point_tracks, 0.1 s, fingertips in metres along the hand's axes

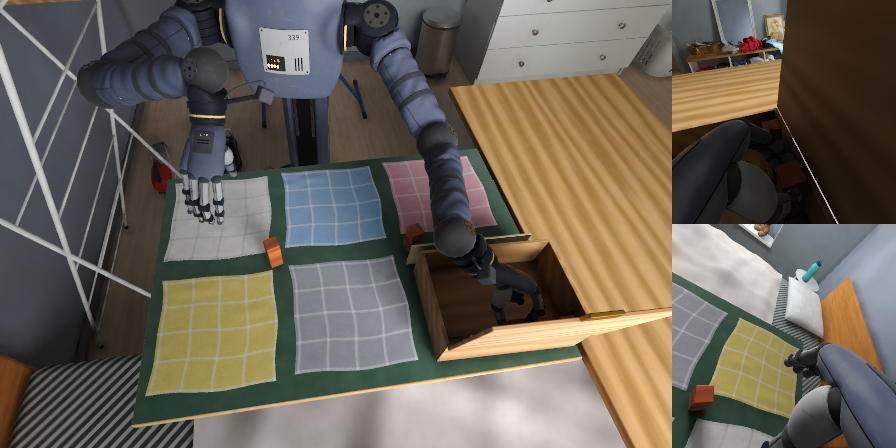R -214 -57 736, -1 58 82, -10 81 -58, 96, tips 15 -12 123, 21 106 124, 4 106 125, -13 107 122, -28 104 102. L 346 192 732, 16 92 35, -99 15 5, 25, tips 15 -27 124, 23 -68 125, 6 -67 125, -10 -43 55, -22 -42 51. Base. Camera 799, 0 -58 -82
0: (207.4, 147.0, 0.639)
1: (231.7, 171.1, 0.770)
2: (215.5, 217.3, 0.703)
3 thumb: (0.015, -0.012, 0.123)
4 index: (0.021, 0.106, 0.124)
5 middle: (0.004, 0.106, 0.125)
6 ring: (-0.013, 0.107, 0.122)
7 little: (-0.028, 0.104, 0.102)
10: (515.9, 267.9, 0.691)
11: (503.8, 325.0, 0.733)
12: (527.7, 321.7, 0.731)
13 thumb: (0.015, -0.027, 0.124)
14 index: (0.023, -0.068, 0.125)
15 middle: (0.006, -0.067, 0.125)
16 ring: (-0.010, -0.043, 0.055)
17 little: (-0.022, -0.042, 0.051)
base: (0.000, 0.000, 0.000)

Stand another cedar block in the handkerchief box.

0: (207.5, 147.0, 0.639)
1: (231.7, 171.1, 0.770)
2: (215.6, 217.3, 0.703)
10: (514.7, 268.7, 0.695)
11: (506.7, 324.9, 0.737)
12: (522.6, 322.6, 0.735)
13 thumb: (0.017, -0.043, 0.120)
14 index: (0.023, -0.061, 0.123)
15 middle: (0.006, -0.059, 0.122)
16 ring: (-0.010, -0.044, 0.055)
17 little: (-0.021, -0.042, 0.051)
